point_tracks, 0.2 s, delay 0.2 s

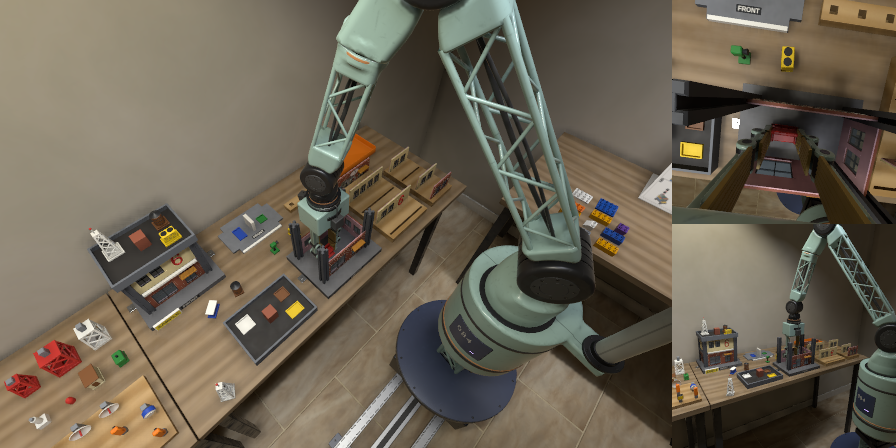R -32 78 1051, 0 60 80, 71 -56 42, 47. Base. Camera 930, 1 -60 -80
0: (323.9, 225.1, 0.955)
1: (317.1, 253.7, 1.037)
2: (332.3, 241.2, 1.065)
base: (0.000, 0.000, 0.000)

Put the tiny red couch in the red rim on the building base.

0: (324.1, 227.1, 0.962)
1: (318.2, 254.6, 1.046)
2: (331.6, 243.6, 1.071)
